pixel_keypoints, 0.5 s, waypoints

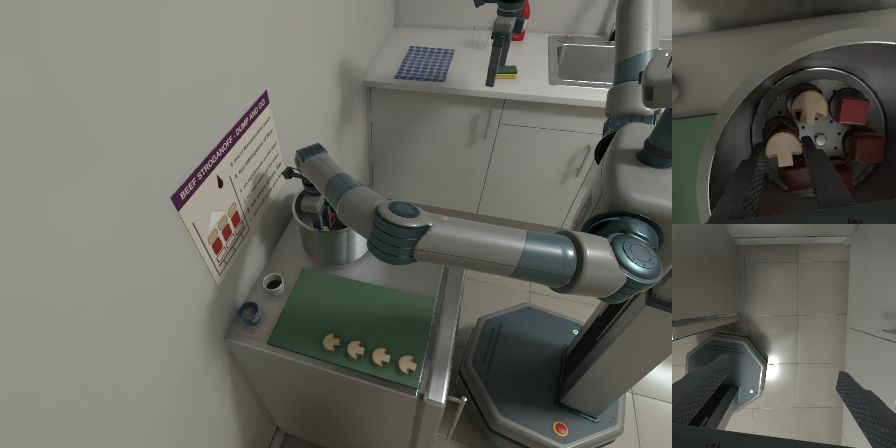R 486 -462 1197, 9 68 73, 48 -67 57, 128. L -35 20 1155, 9 68 72, 31 -71 63, 43. Base. Camera 939, -9 -68 -73

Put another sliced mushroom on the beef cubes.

R667211500 L483474512493503515484531508 B500500500
